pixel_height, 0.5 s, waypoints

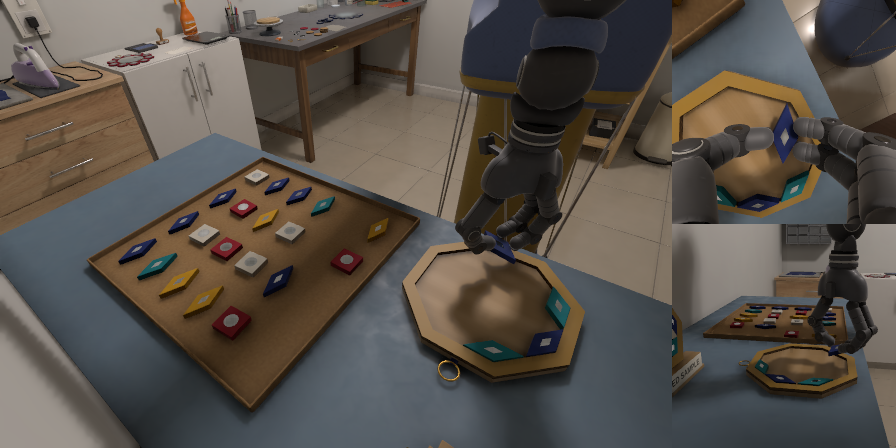R 240 408 422, -1 100 0, 95 0 33, 20, tips 0 -23 159, 15 19 159, -15 21 161. Camera 461, -3 64 77, 100 5 0

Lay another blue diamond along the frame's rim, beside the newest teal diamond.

R530260039500478500485t500504498i500498499m500496498
